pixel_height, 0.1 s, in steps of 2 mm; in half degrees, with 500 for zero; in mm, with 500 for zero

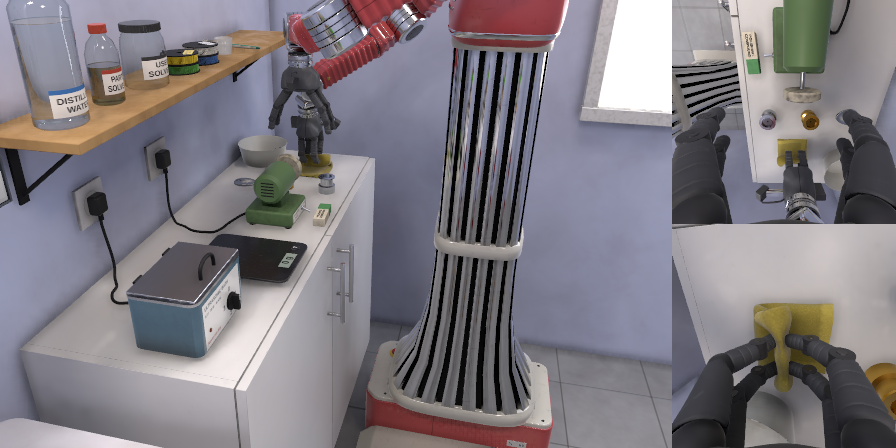R -70 618 1672, 4 98 21, -20 21 -96, 4, tips 18 -12 145, 18 8 143, -18 9 144, -18 -11 145. L -87 451 1465, 0 100 0, -97 0 26, 126, tips 18 74 147, 18 -74 147, -18 -74 147, -18 74 147. Camera 1460, 0 45 89, 100 0 0

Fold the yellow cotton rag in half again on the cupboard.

R311158420500501500496t500507496i500492495m500489495r500513493 L301124505
